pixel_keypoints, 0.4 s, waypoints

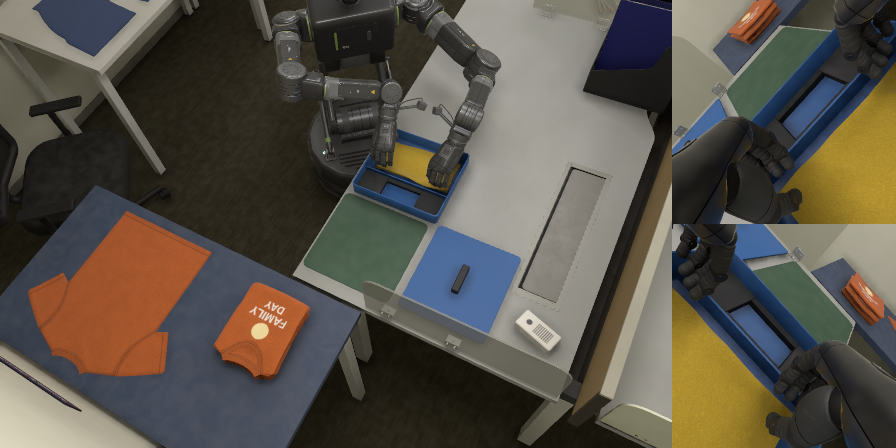R 175 -214 1857, 11 52 85, -25 84 -48, 21, tips 15 29 125, 21 65 126, 4 65 125, -13 65 122, -28 67 109. L 322 -150 1798, 10 52 85, 70 -64 32, 21, tips 15 -29 124, 21 -65 125, 4 -65 125, -12 -65 121, -28 -67 109. Base. Camera 1561, -11 -50 -86

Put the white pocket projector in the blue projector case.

R552347479555375482551394479t500499500i500500500m500500501r500499500l500500500 L605374478608403480596418478t500501500i500500500m500500500r500500500l499501500 B500500500
